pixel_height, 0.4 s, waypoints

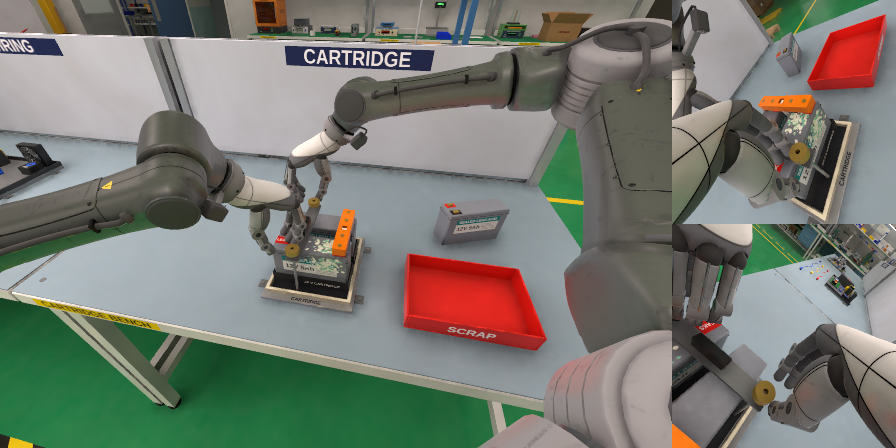R -60 356 537, 0 100 0, -100 0 5, 24, tips 15 31 134, 25 71 135, 6 71 135, -11 71 131. L -101 354 376, 0 100 0, -80 0 -61, 26, tips 15 -30 134, 24 -73 136, 7 -71 135, -11 -72 131. Base. Head -24 39. Camera 484, 0 63 77, 100 0 0

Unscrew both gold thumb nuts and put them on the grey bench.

R315194128500500500501t500499500i500500500m500500499r500500500 L288240129500500500497t500499500i500506499m500500500r500501500 B500500500 E501500
